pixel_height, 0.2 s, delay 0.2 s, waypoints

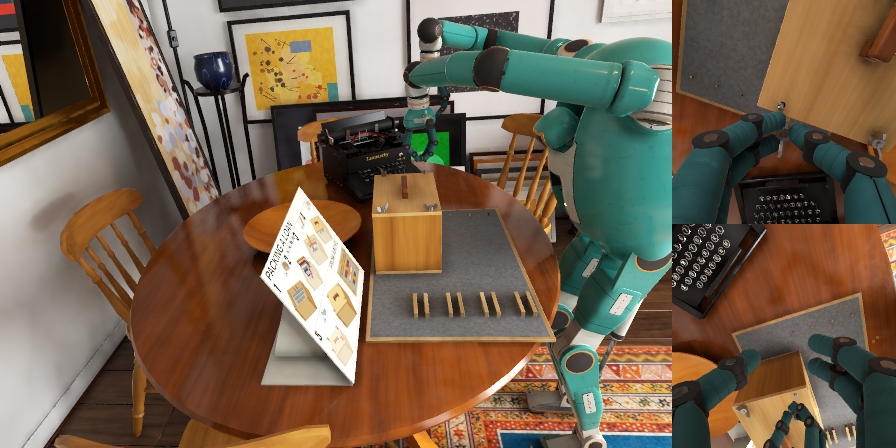R 259 400 1548, 0 100 1, 93 0 -35, 40, tips 0 -29 145, 12 28 146, -12 28 147. L 207 490 1389, 4 100 4, -98 5 -20, 4, tips 0 13 145, 12 -6 146, -12 -10 147. Base. Camera 736, -4 44 89, 100 9 0

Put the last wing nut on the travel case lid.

R429109337500501500501t500501499i500501500m500500500 L423163224499500500496t500493497i500504498m500507497 B499500500
